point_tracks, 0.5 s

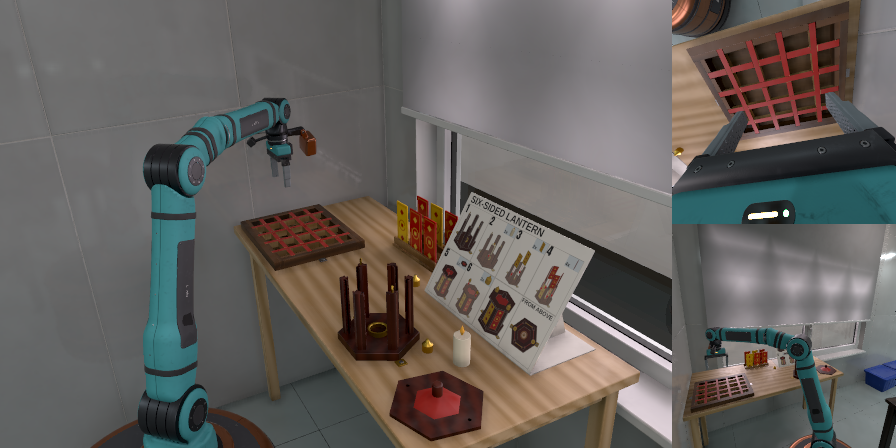R -181 -152 1932, 6 92 40, -41 -34 84, 110. Base. Camera 833, -6 -92 -40
0: (276.7, 142.0, 1.884)
1: (287.0, 182.8, 1.877)
2: (273.8, 171.9, 1.987)
base: (0.000, 0.000, 0.000)

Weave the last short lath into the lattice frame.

0: (279.6, 132.7, 1.852)
1: (290.3, 174.0, 1.844)
2: (276.9, 163.8, 1.954)
